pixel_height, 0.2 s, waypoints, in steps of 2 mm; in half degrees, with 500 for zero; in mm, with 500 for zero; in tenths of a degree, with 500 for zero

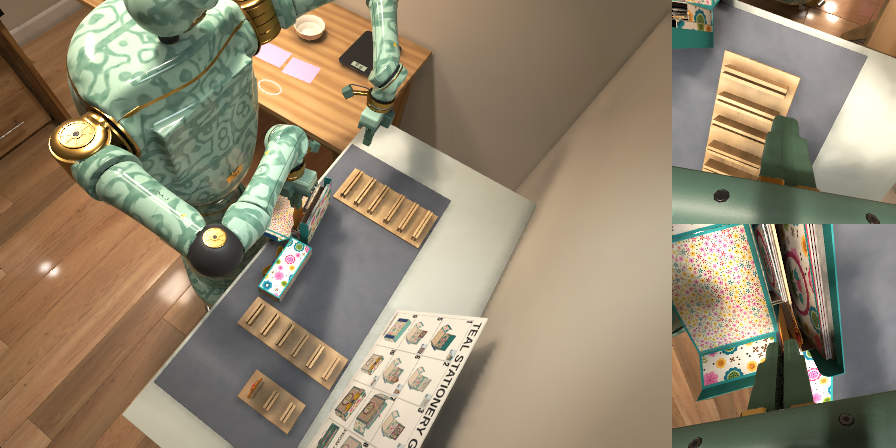R -39 913 526, 9 99 -12, 91 -13 -40, 3. L 148 898 723, -10 99 -14, 46 17 87, 0. Base. Camera 1875, 6 89 46, 100 -7 0

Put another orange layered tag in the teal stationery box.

R294208472507499497497 L367139488 B500500500
